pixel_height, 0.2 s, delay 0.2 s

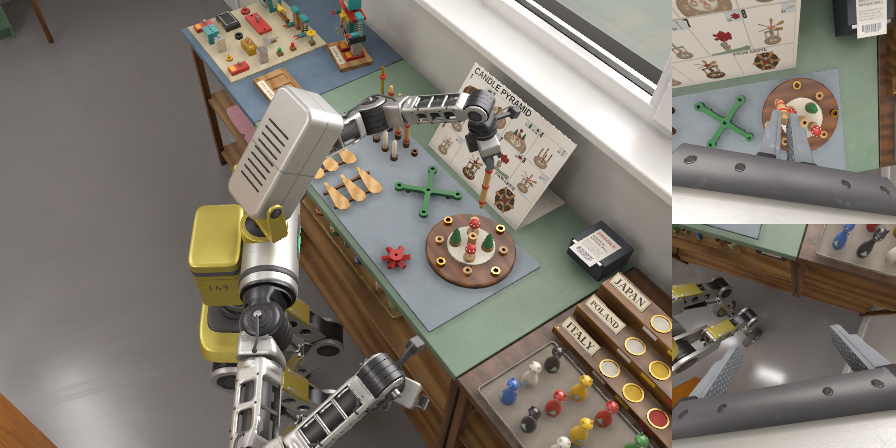R 70 1218 548, 16 94 30, 87 0 -49, 110. L 346 1230 1169, 26 97 4, 16 0 -99, 9. Base. Camera 1508, -3 78 62, 100 4 0

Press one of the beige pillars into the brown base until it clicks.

R394389290 L509190260500519499492 B500500500
